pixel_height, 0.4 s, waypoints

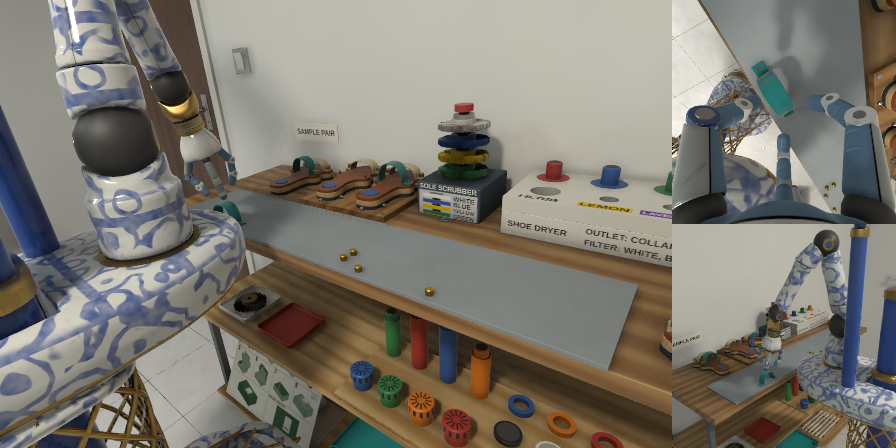R -309 271 908, 14 97 19, 99 -12 -12, 59, tips 0 -37 146, 32 19 146, -32 18 146. Base. Camera 370, -4 40 92, 99 10 0

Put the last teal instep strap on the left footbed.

R220203058500502500501t500500500i500500500m500500500 B500500500
